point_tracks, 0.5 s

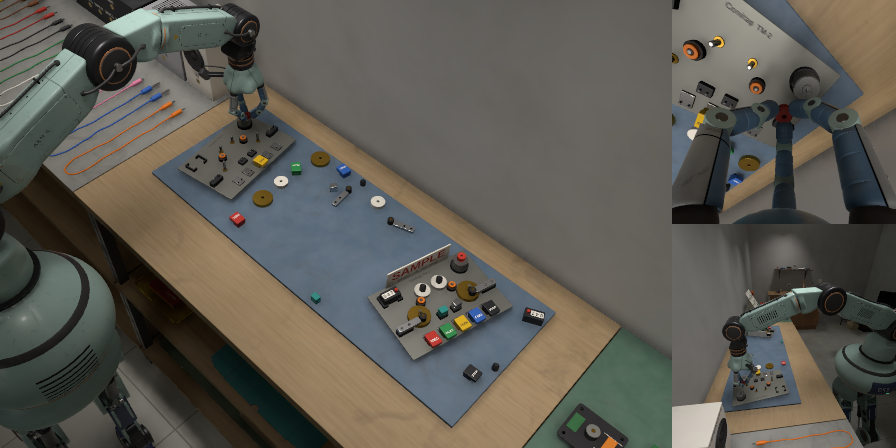R -218 -272 1709, -1 64 77, 53 -65 55, 13, tips 0 -14 146, 13 7 146, -12 8 146. Base. Camera 2085, 2 -64 -77
0: (241.7, 72.4, 1.617)
1: (242.0, 115.6, 1.700)
2: (250.0, 108.1, 1.718)
3: (0.000, -0.014, 0.146)
4: (0.013, 0.007, 0.146)
5: (-0.012, 0.008, 0.146)
base: (0.000, 0.000, 0.000)

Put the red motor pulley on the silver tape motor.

0: (237.1, 67.7, 1.641)
1: (239.4, 108.9, 1.728)
2: (244.2, 104.2, 1.739)
3: (0.000, -0.008, 0.143)
4: (0.003, 0.001, 0.141)
5: (-0.003, 0.002, 0.141)
